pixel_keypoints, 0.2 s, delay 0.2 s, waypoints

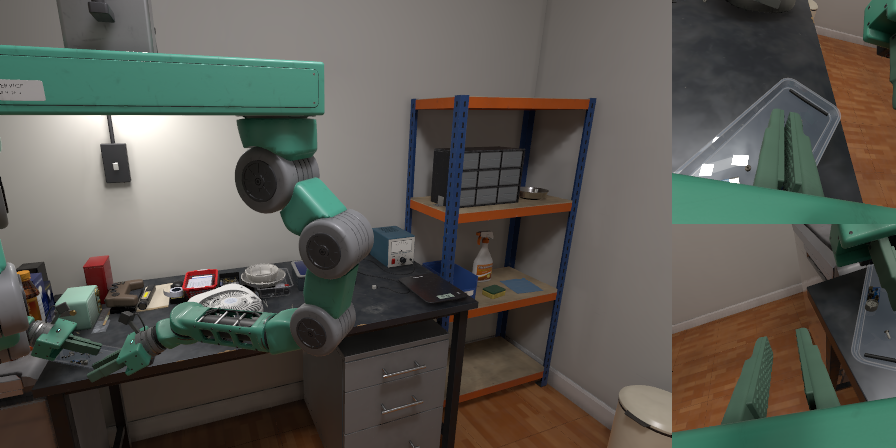R -565 346 888, -88 45 -13, -26 -26 93, 26. L -621 336 1020, 87 38 32, 23 27 -94, 3. Base. Camera 623, 0 -96 -27

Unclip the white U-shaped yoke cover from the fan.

L218666499266687502268682495 B500499500
